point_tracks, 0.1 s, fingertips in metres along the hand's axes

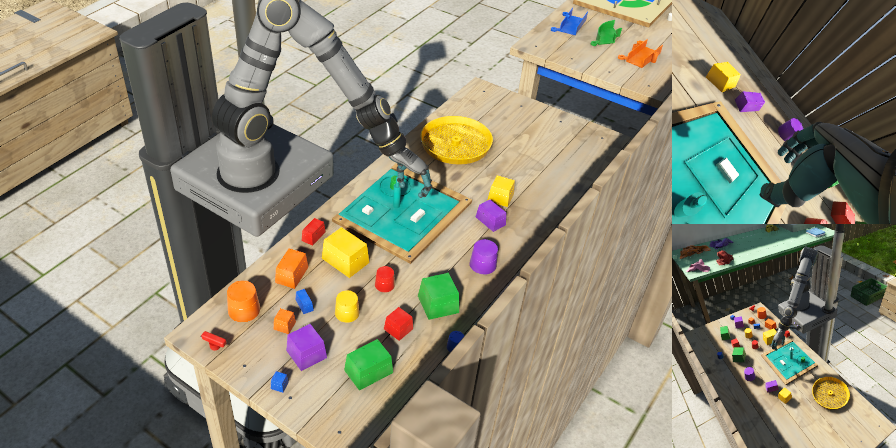R 183 -87 1833, 1 72 70, 86 35 -37, 40, tips 13 13 104, 17 66 105, 3 65 105. Base. Camera 1335, -2 -72 -69
0: (415.1, 146.7, 1.750)
1: (400.5, 182.2, 1.844)
2: (423.0, 190.6, 1.822)
3 thumb: (0.013, 0.013, 0.104)
4 index: (0.017, 0.066, 0.105)
5 middle: (0.003, 0.065, 0.105)
base: (0.000, 0.000, 0.000)

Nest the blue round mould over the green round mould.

0: (423.6, 169.2, 1.701)
1: (408.2, 204.6, 1.796)
2: (431.5, 213.5, 1.774)
